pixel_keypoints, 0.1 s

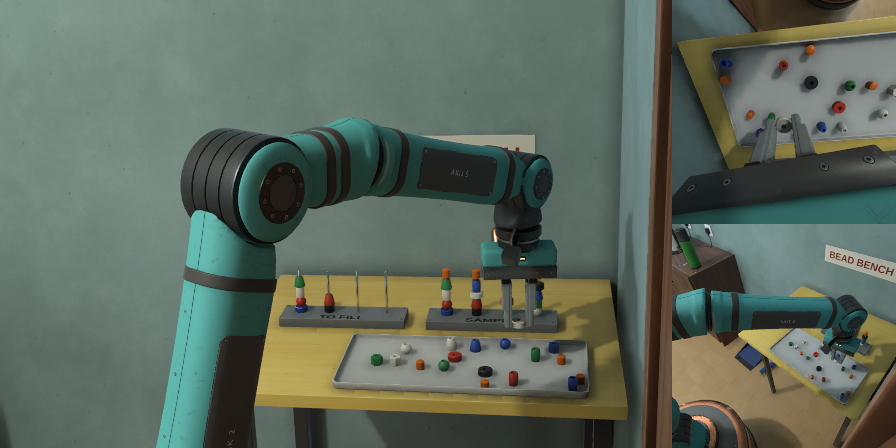R 284 147 1706, 5 95 30, -100 4 7, 22. Camera 757, -5 -95 -30

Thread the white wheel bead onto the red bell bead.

R648495514661602514637603514
